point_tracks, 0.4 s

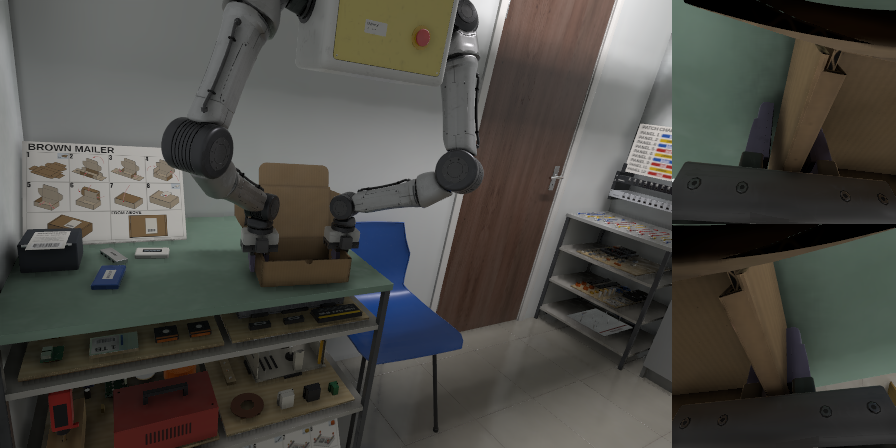R 7 111 1203, -12 94 31, 93 0 36, 9. L -218 114 1119, -13 94 31, 93 1 36, 22. Base. Camera 1332, 13 -94 -31
0: (342.4, 222.2, 1.165)
1: (332.7, 260.2, 1.198)
2: (341.8, 259.9, 1.208)
10: (259.7, 223.5, 1.082)
11: (264.3, 263.9, 1.126)
12: (249.0, 264.4, 1.111)
base: (0.000, 0.000, 0.000)

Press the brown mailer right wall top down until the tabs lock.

0: (342.2, 225.0, 1.168)
1: (332.6, 262.8, 1.201)
2: (341.1, 262.5, 1.211)
10: (259.7, 223.6, 1.082)
11: (264.3, 264.0, 1.127)
12: (249.0, 264.5, 1.111)
